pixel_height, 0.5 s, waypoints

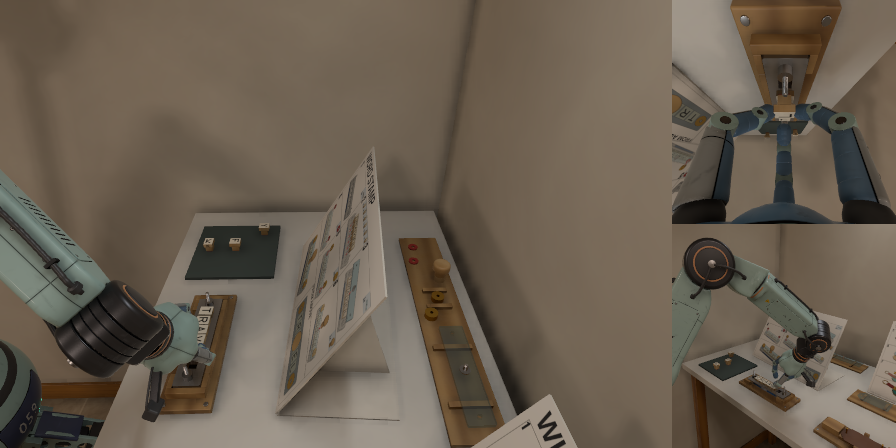R -231 540 437, -1 81 59, -88 -29 38, 19, tips 0 -20 147, 18 11 147, -11 6 143. Base. Camera 618, 1 58 82, 100 -1 0

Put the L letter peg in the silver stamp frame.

R188344071500501500485t500506498i494493497m500500500
